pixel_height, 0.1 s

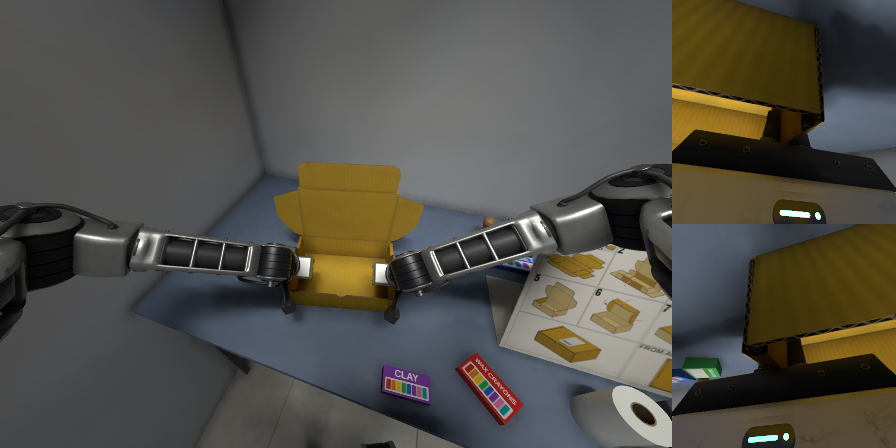R 144 522 325, 5 88 48, -100 0 10, 9. L -105 515 350, 4 86 52, -100 0 9, 9. Base. Head -4 45. Camera 543, 0 70 71, 100 0 0

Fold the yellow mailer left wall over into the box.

R389279014502500500498 L298273004498500499498 B500500500
